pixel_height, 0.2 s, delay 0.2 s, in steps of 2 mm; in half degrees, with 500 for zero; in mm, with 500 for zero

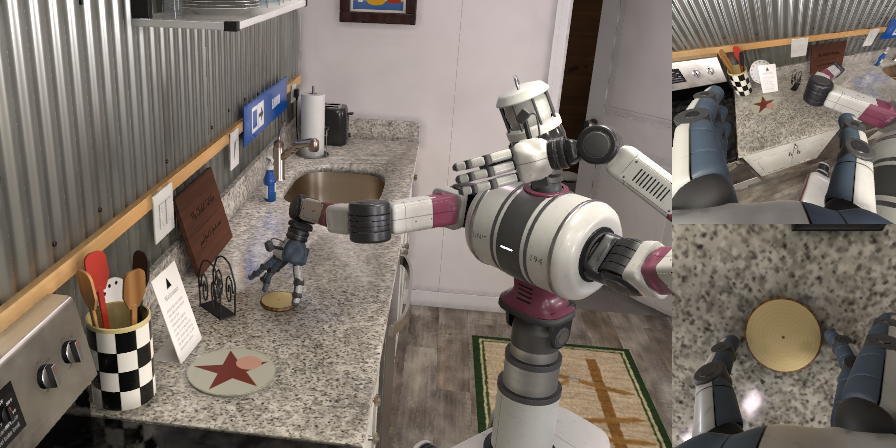R -129 872 1813, -28 92 -28, -71 0 70, 104, tips 0 -65 148, 23 99 132, 0 57 151, -23 99 132. L 281 396 1375, -84 35 41, 46 7 89, 126, tips 0 76 145, 23 -74 147, 0 -74 147, -23 -74 147. Camera 1819, 1 35 94, 100 -3 0

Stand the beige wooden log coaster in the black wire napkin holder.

R279290474500500500519t500493497i500504496m500513496r500503496 L475171712
